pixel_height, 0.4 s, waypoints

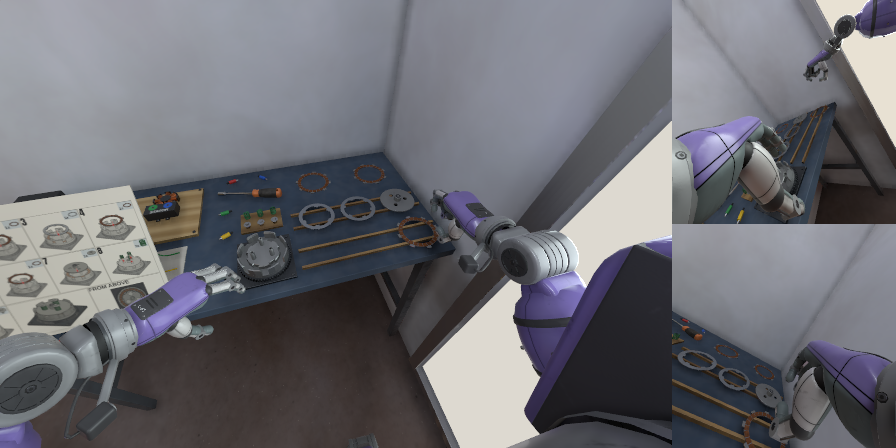R 222 406 384, -17 86 48, -14 -50 85, 19, tips 16 23 106, 17 70 107, 6 44 74, -10 40 66. L -202 424 188, 23 92 32, -54 39 -74, 70, tips 15 -4 125, 21 -89 125, 4 -89 125, -12 -90 122. Base. Camera 595, 0 74 68, 100 0 0

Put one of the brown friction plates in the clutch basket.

R420238155491461460500t500500500i500501500m500500500 L222308166499500500501t500500500i500500500m500499500r500500500
